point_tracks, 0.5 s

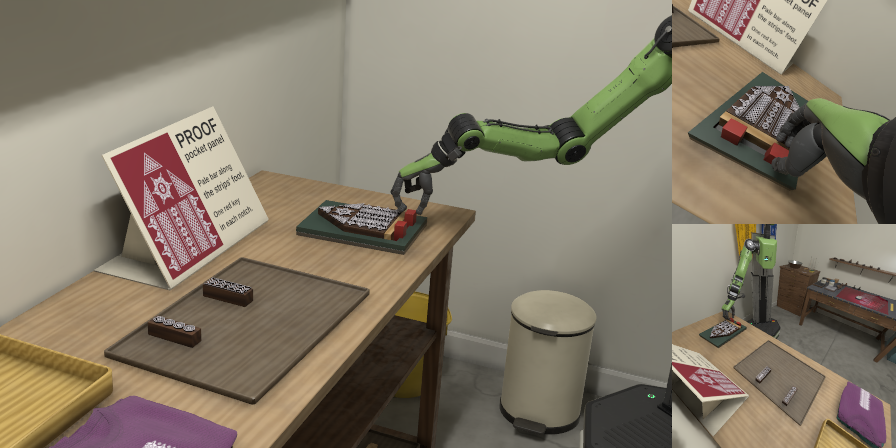R 177 -39 2166, -8 95 31, -94 -18 31, 25, tips 15 26 125, 24 67 125, 6 66 125, -10 43 56. Base. Camera 854, 3 -92 -39
0: (415.3, 157.3, 2.129)
1: (419.3, 208.2, 2.159)
2: (400.8, 204.9, 2.173)
3: (0.015, 0.026, 0.125)
4: (0.024, 0.067, 0.125)
5: (0.006, 0.066, 0.125)
6: (-0.010, 0.043, 0.056)
base: (0.000, 0.000, 0.000)

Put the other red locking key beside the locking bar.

0: (414.1, 128.3, 2.111)
1: (427.1, 181.3, 2.131)
2: (395.1, 176.1, 2.166)
3: (0.015, 0.006, 0.125)
4: (0.024, 0.088, 0.125)
5: (0.007, 0.088, 0.125)
6: (-0.010, 0.040, 0.065)
base: (0.000, 0.000, -0.001)
